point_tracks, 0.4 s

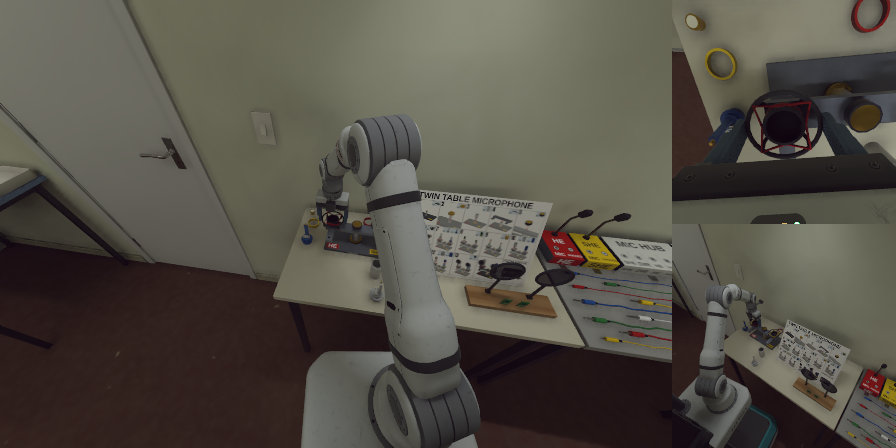R -12 -20 879, 0 68 73, 98 14 -13, 86. Base. Camera 739, 0 -69 -72
0: (331.6, 193.4, 0.791)
1: (318.4, 215.9, 0.886)
2: (345.6, 219.7, 0.872)
base: (0.000, 0.000, 0.000)

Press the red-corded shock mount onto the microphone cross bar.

0: (331.7, 198.0, 0.806)
1: (319.8, 219.9, 0.899)
2: (344.2, 223.3, 0.887)
